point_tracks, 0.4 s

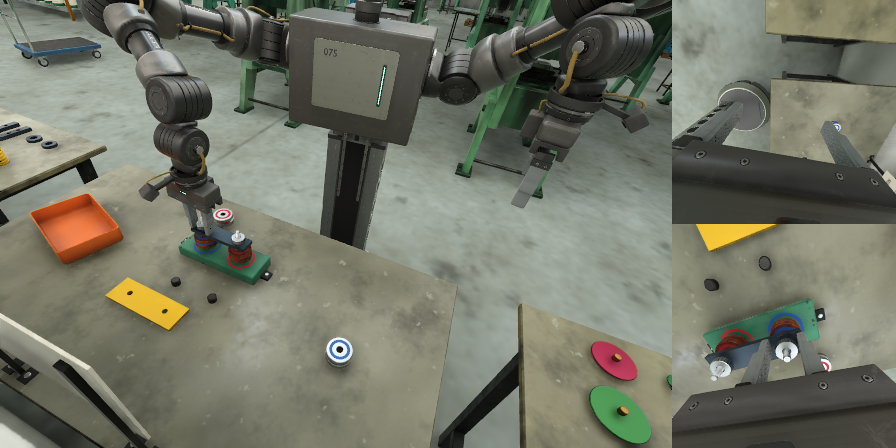R -310 3 742, -10 75 65, -88 -37 30, 37. L 325 -69 551, -10 75 65, -54 51 -67, 110. Base. Camera 612, 10 -75 -65
0: (190.3, 180.6, 0.663)
1: (209.9, 228.9, 0.733)
2: (191.3, 219.7, 0.750)
10: (564.2, 114.0, 0.473)
11: (519.0, 199.9, 0.507)
12: (529.9, 167.3, 0.595)
base: (0.000, 0.000, 0.000)

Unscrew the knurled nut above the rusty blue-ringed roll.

0: (193.2, 187.9, 0.645)
1: (212.9, 236.6, 0.715)
2: (193.8, 227.0, 0.732)
10: (564.3, 114.5, 0.473)
11: (519.0, 200.4, 0.507)
12: (529.9, 167.7, 0.594)
